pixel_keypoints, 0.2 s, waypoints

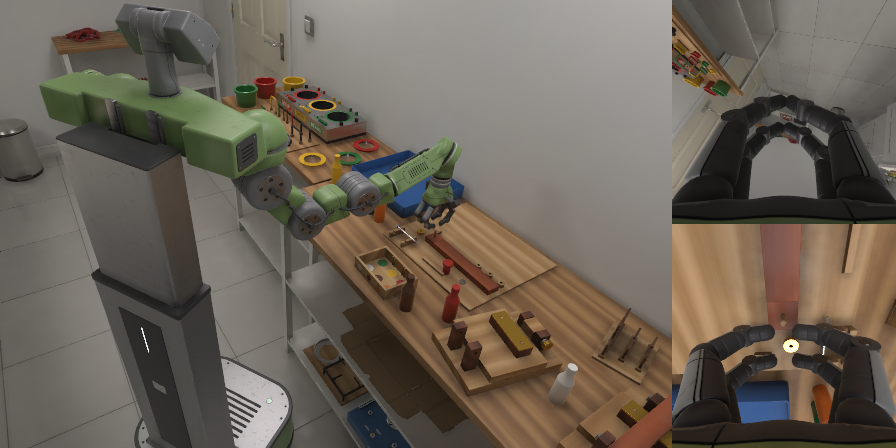R 310 1 1523, -3 82 58, -86 27 -43, 16, tips 19 -16 130, 18 16 130, -18 16 130, -18 -16 130. L -710 -361 1620, -6 15 99, -86 49 -12, 0, tips 18 8 146, 18 -5 146, -18 -7 146, -18 7 146. Base. Camera 961, 4 -80 -59

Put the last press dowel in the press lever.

R601449498600494499590499496t500499500i500501500m500500500r500500499 L278320500290343500295339500t500498499i500503498m500503499r500497498 B500500500
